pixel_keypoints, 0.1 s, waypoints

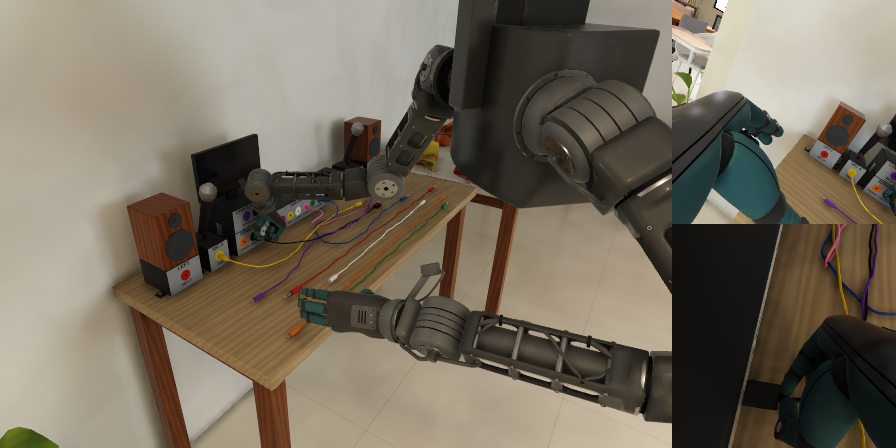R -230 55 1408, -41 85 34, 71 6 71, 0, tips 13 37 107, 19 52 108, 7 45 63, -10 43 56. L 3 128 797, -22 0 98, 97 5 22, 96, tips 15 12 123, 21 -106 124, 4 -106 125, -13 -107 122. Base. Camera 726, -1 -89 -46

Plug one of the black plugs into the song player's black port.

R440477500424526500429526500t505507496i502491495m500499501r500500500 L517622504530604503468603503 B500500500
